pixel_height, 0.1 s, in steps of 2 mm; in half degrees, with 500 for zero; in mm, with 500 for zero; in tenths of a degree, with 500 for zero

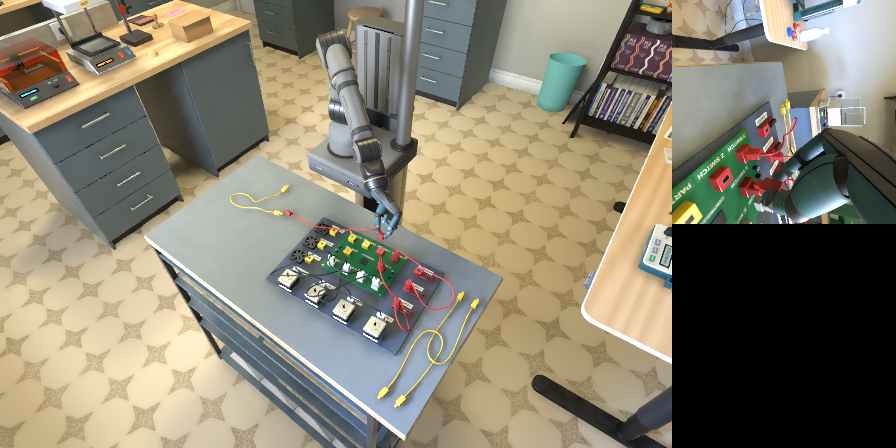R 82 804 709, -32 82 -47, 82 0 -57, 3, tips 14 28 104, 13 51 105, 5 38 53. Base. Camera 1758, -4 73 68, 100 5 0

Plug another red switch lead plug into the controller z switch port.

R381232477500500500497t501509497i501491497m500500500 B500500500
